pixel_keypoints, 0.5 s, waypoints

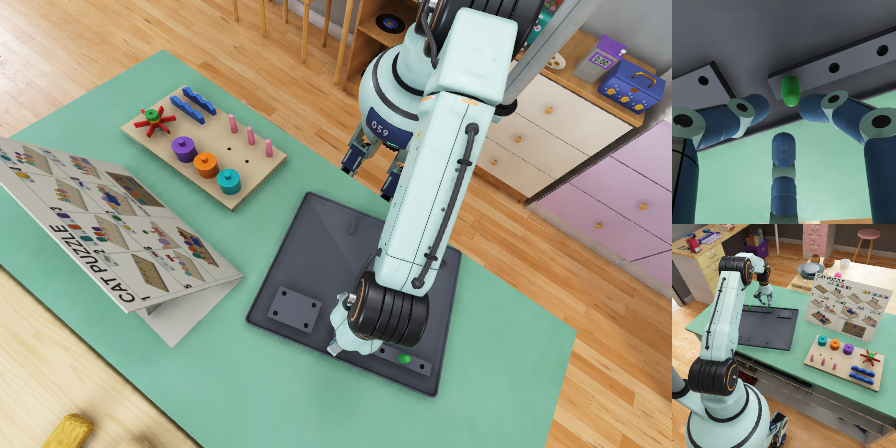R 23 199 574, -15 41 90, 31 88 -35, 25, tips 0 -20 147, 18 10 146, -18 10 146. Base. Camera 688, 14 -41 -90

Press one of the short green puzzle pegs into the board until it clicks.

R525650516507640514516680511t500499500i500500500m500500500 B500500500
